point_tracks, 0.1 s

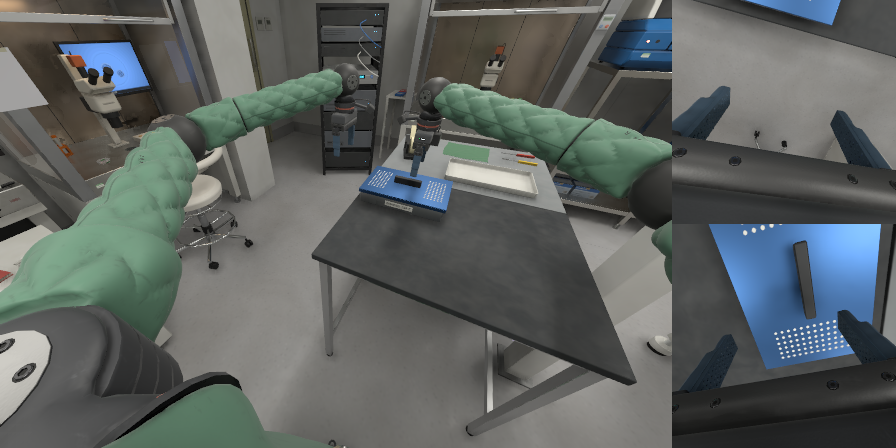R 276 -198 774, 0 76 65, 45 -58 67, 110. L 30 -283 843, 1 77 64, -45 57 -69, 110. Base. Camera 1266, 0 -77 -64
0: (426.0, 127.5, 0.695)
1: (412.6, 172.6, 0.730)
2: (420.8, 156.7, 0.818)
10: (343.8, 110.4, 0.766)
11: (335.3, 152.3, 0.798)
12: (350.3, 140.0, 0.887)
base: (0.000, 0.000, 0.000)

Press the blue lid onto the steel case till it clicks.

0: (430.6, 123.2, 0.668)
1: (416.4, 170.2, 0.702)
2: (424.4, 154.2, 0.790)
